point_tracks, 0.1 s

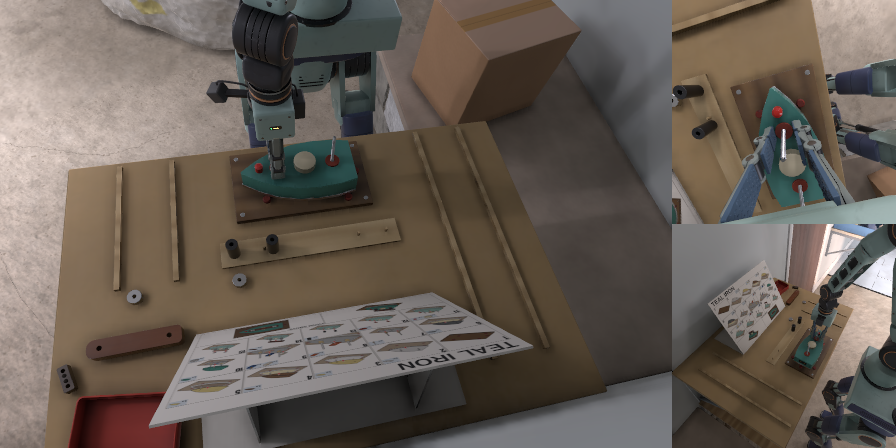R -111 -117 801, -8 45 89, -19 -88 43, 30. Base. Camera 747, 7 -45 -89
0: (271.7, 116.9, 0.695)
1: (277.1, 171.2, 0.791)
2: (273.5, 149.5, 0.812)
base: (0.000, 0.000, 0.000)

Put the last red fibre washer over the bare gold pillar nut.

0: (271.7, 117.0, 0.695)
1: (277.3, 172.8, 0.789)
2: (273.2, 148.0, 0.814)
